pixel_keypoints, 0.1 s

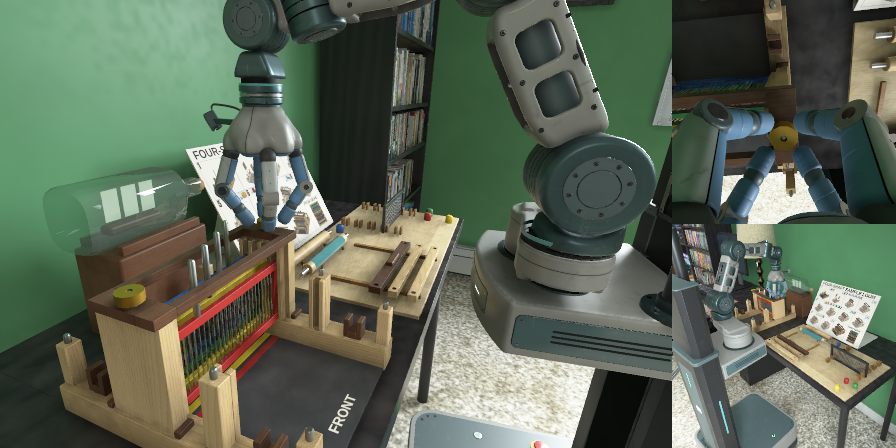R -106 -14 584, -2 94 33, 96 -7 28, 33, tips 0 -26 156, 26 0 157, 0 26 157, -26 0 157. Base. Camera 388, 2 -94 -33

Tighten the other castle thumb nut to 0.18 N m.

R427366500410488499449483502t500496501i504500500m500504500r495500500 B500500500
